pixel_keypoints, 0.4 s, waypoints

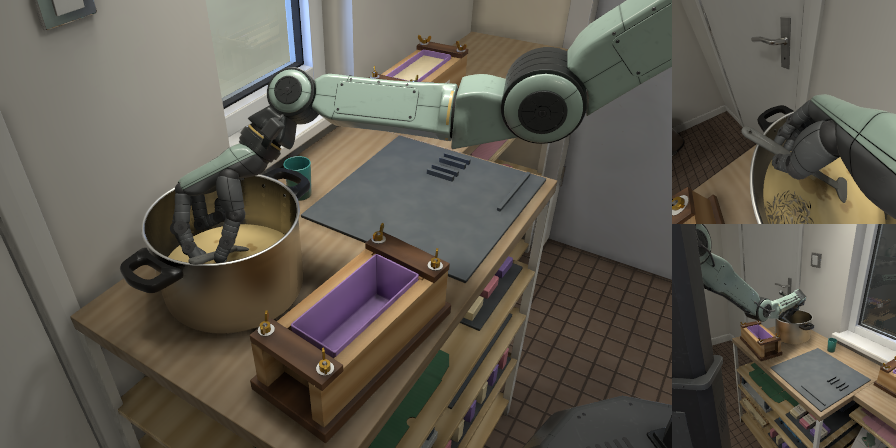R -188 41 902, -2 100 5, -99 -3 12, 13, tips 19 38 149, 30 70 150, 8 71 149, -13 50 70. Base. Camera 703, -4 -80 -60

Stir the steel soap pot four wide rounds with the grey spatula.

R373415499378538499365538498t502519494i498490496m499492496r500501498 B500500500
